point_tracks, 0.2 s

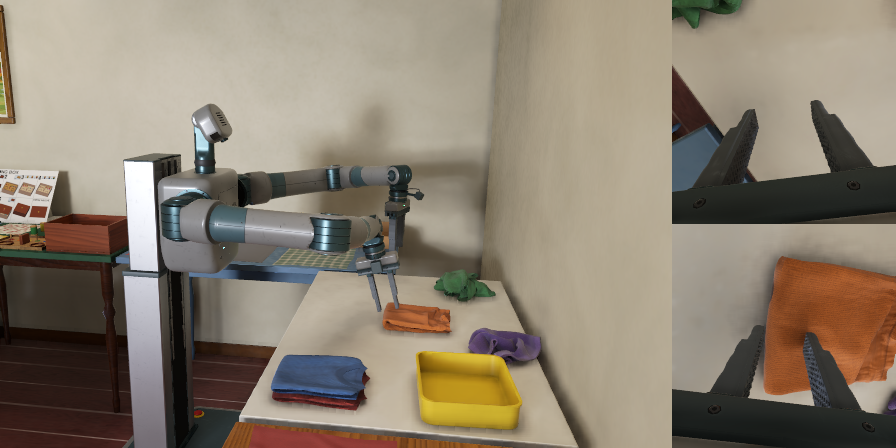R 163 257 1774, 24 95 18, 96 -20 -21, 45. L 219 78 2053, -2 97 22, -46 19 -87, 60. Base. Camera 1472, 2 -97 -22
0: (378.2, 268.8, 1.752)
1: (376.7, 306.4, 1.781)
2: (397.0, 302.8, 1.767)
10: (396.6, 212.3, 2.027)
11: (390.9, 247.0, 2.018)
12: (399.1, 242.1, 2.088)
base: (0.000, 0.000, 0.000)

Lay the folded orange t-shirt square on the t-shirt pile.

0: (378.0, 274.9, 1.757)
1: (376.5, 312.3, 1.786)
2: (396.7, 308.8, 1.772)
